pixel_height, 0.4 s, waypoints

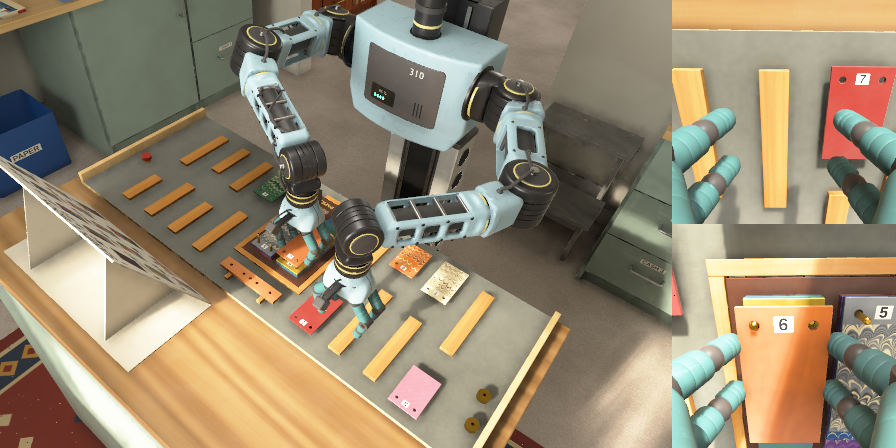R -21 804 722, 0 100 0, -78 0 63, 53, tips 18 -34 131, 19 35 131, -19 35 131, -19 -35 131. L 67 779 544, 0 100 1, -78 0 62, 63, tips 19 40 131, 19 -39 131, -19 -39 131, -19 39 131. Base. Camera 862, 5 71 70, 100 -6 0

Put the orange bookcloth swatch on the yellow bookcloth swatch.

R300250044500500500485t500506500i500490499m500490499r500510499 L345312082500500500501t500500500i500500500m500500500r500500500 B500500500
